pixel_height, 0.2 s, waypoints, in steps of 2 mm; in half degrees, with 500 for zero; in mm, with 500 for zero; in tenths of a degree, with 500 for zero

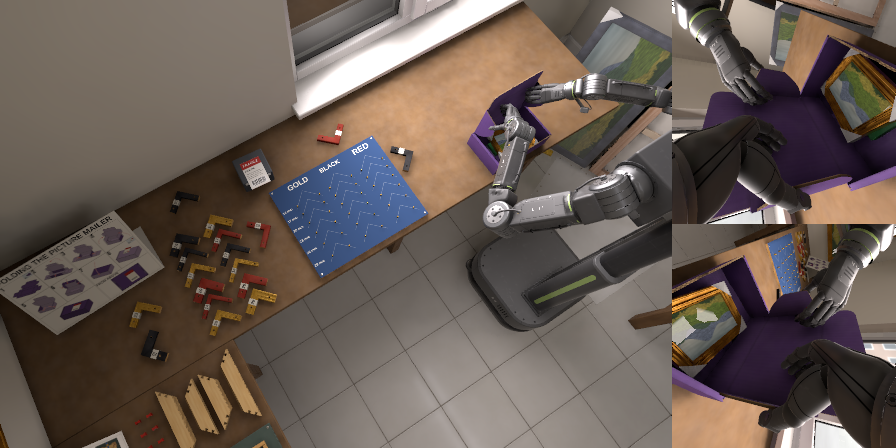R 723 1489 993, -18 79 58, -96 0 -29, 60, tips 14 4 104, 18 76 106, 3 76 105, -11 76 102, -24 76 91. L 572 1489 895, -45 80 41, -67 0 -74, 64, tips 13 2 104, 17 -75 106, 3 -75 105, -10 -76 102, -22 -75 92. Base. Camera 2444, -1 95 32, 100 1 0

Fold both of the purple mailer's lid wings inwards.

R536096477500500500505t501497500i500503499m500503500r500503500l499505498 L497120478501500500501t502498501i500497500m500497500r500497500l499495498 B500500500
